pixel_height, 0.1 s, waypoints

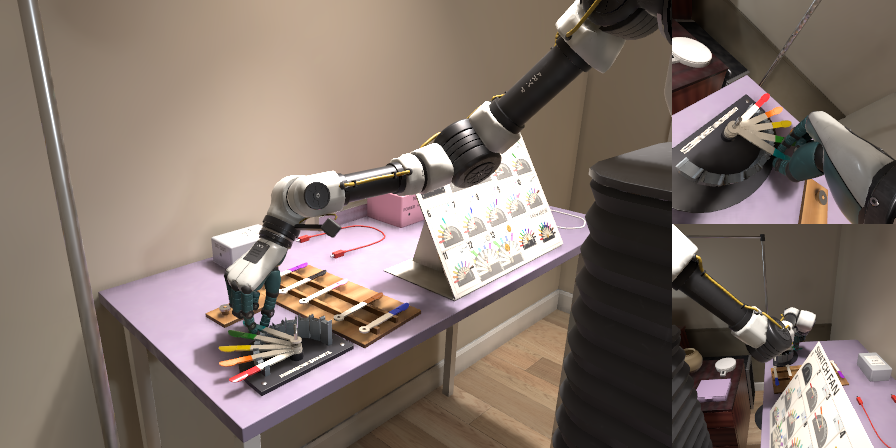R -136 469 805, -3 100 -3, -66 -4 -75, 3, tips 15 33 125, 16 58 126, 6 44 70, -10 41 62, -21 39 57. Base. Camera 508, 0 34 94, 100 1 0

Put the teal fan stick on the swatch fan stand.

R256322040499499500507t500494500i500505500m500500501r500500500l500500501 B500500500
